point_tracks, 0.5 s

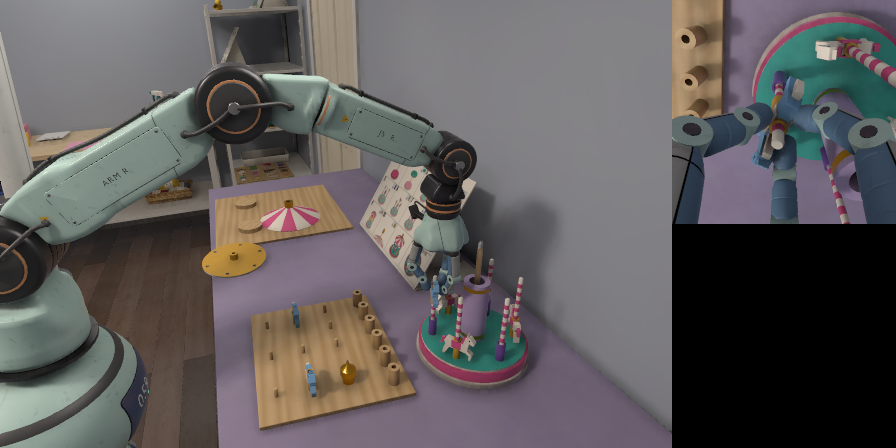R 193 114 822, 4 89 45, 99 2 -13, 17, tips 0 -18 147, 13 8 147, -14 8 147. Base. Camera 616, -5 -90 -42
0: (440.5, 226.7, 0.768)
1: (426.3, 282.2, 0.825)
2: (446.0, 282.9, 0.820)
3: (0.000, -0.018, 0.147)
4: (0.013, 0.008, 0.147)
5: (-0.014, 0.008, 0.147)
base: (0.000, 0.000, 0.000)

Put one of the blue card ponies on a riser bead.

0: (439.2, 244.4, 0.784)
1: (429.3, 297.8, 0.839)
2: (440.9, 298.3, 0.836)
3: (0.000, -0.015, 0.146)
4: (0.011, 0.006, 0.146)
5: (-0.013, 0.008, 0.146)
